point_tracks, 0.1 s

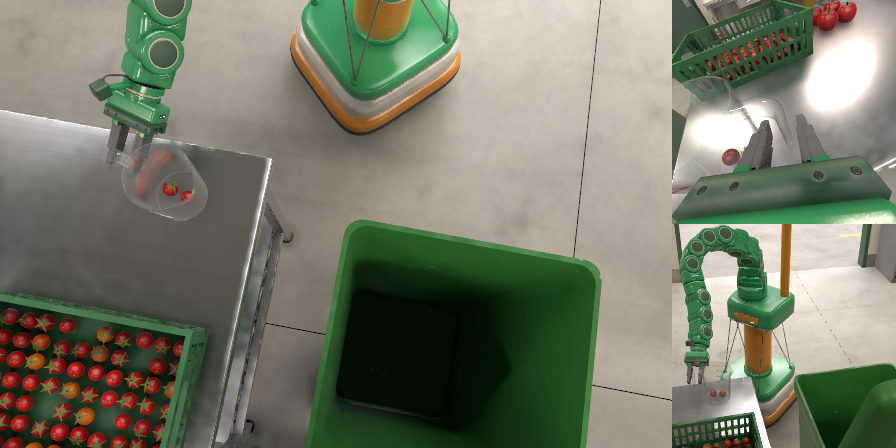R -383 -114 934, -37 86 35, -89 -44 13, 35. Camera 983, 0 -17 -98
0: (139.9, 97.8, 0.892)
1: (136.7, 166.8, 0.930)
2: (111.3, 153.9, 0.937)

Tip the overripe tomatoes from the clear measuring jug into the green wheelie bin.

0: (138.9, 101.4, 0.895)
1: (135.5, 170.0, 0.933)
2: (110.2, 157.1, 0.940)
